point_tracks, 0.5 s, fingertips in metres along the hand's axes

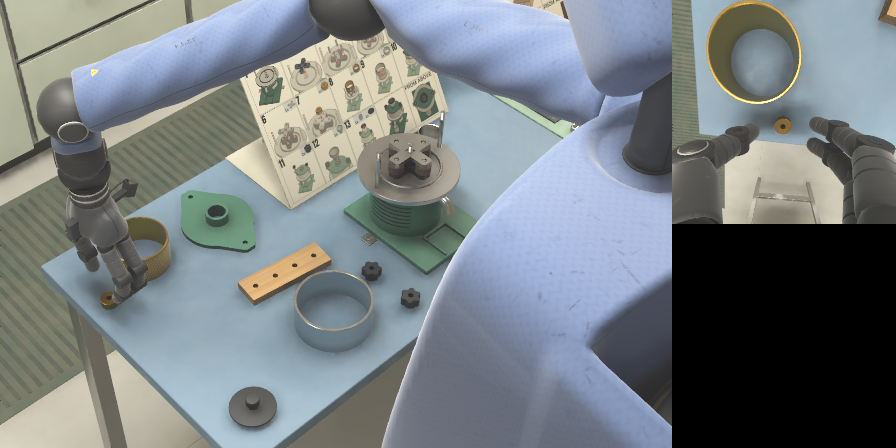R -371 83 1727, 0 71 71, 73 48 -48, 64, tips 0 -44 177, 15 42 178, -15 42 178. Base. Camera 1360, 1 -70 -71
0: (95.5, 221.7, 1.642)
1: (91.5, 261.1, 1.747)
2: (123.9, 286.8, 1.707)
3 thumb: (0.000, -0.044, 0.177)
4 index: (0.015, 0.042, 0.178)
5 middle: (-0.015, 0.042, 0.178)
base: (0.000, 0.000, 0.000)

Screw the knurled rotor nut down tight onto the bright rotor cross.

0: (93.3, 232.3, 1.656)
1: (88.4, 270.2, 1.761)
2: (120.9, 296.2, 1.721)
4 index: (0.015, 0.043, 0.178)
5 middle: (-0.015, 0.043, 0.178)
